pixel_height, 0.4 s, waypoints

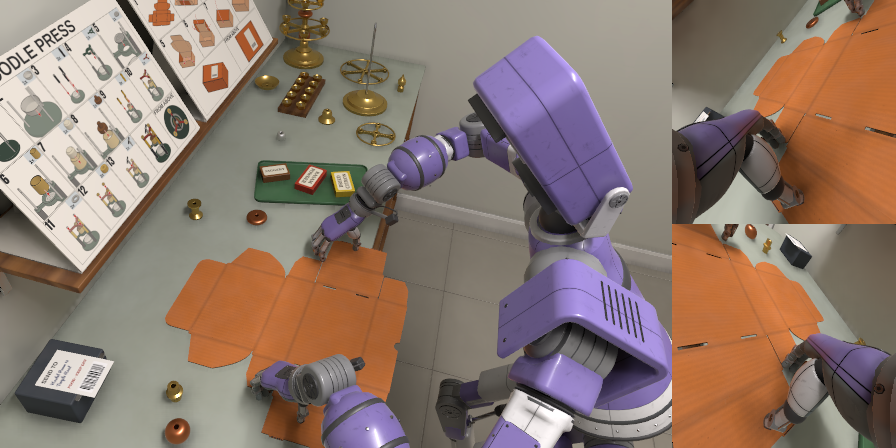R 86 974 908, 7 99 11, -94 11 -32, 73, tips 15 3 125, 21 91 126, 4 90 125, -12 91 122. L -21 972 498, -2 99 -11, 73 -5 -68, 73, tips 15 -3 124, 21 -92 125, 4 -91 125, -12 -92 122. Base. Camera 1000, 6 69 72, 100 -8 0

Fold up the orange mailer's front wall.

R337261035496467500499t500500500i500500499m500500500r500500500 L297377044518480521501t500500500i500501501m500500500r500500500 B500500500
